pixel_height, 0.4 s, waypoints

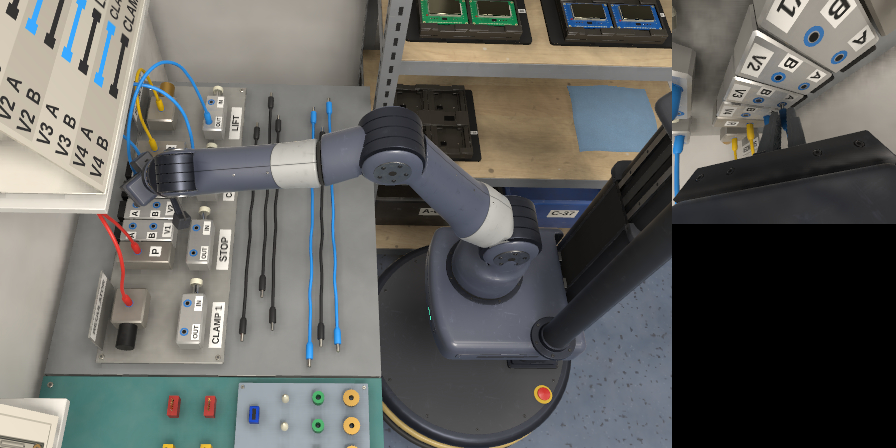R -329 999 634, -51 75 42, -64 -1 -77, 11. Base. Camera 1073, 3 88 48, 100 -4 0

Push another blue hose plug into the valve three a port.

R143184051500500498489 B500500500
